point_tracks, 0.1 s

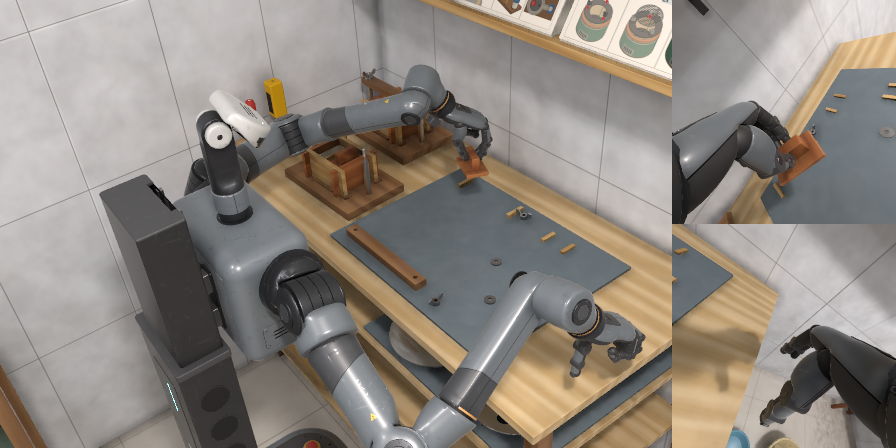R 471 238 1336, 12 79 60, 92 -31 23, 90, tips 16 -8 123, 28 97 126, 6 101 125, -13 41 67. L 317 -164 1760, 13 77 62, -98 19 -2, 12, tips 17 -33 124, 25 -62 125, 6 -62 125, -14 -42 56. Base. Camera 1163, -12 -79 -60
0: (607.8, 308.3, 1.265)
1: (574.7, 368.6, 1.323)
2: (627.2, 346.7, 1.349)
3: (0.016, -0.008, 0.123)
4: (0.028, 0.097, 0.126)
5: (0.006, 0.101, 0.125)
6: (-0.013, 0.041, 0.067)
10: (469.7, 108.1, 1.685)
11: (464.1, 154.1, 1.760)
12: (477.7, 151.5, 1.760)
13: (0.017, -0.033, 0.124)
14: (0.025, -0.062, 0.125)
15: (0.006, -0.062, 0.125)
16: (-0.014, -0.042, 0.056)
base: (0.000, 0.000, 0.000)

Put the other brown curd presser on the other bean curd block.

0: (607.8, 308.3, 1.265)
1: (574.6, 368.8, 1.323)
2: (627.2, 346.9, 1.349)
4: (0.029, 0.101, 0.125)
6: (-0.013, 0.040, 0.066)
10: (449.2, 92.9, 1.699)
11: (446.8, 138.5, 1.773)
12: (455.3, 137.5, 1.772)
13: (0.019, -0.053, 0.117)
14: (0.024, -0.053, 0.122)
15: (0.006, -0.051, 0.121)
16: (-0.013, -0.042, 0.056)
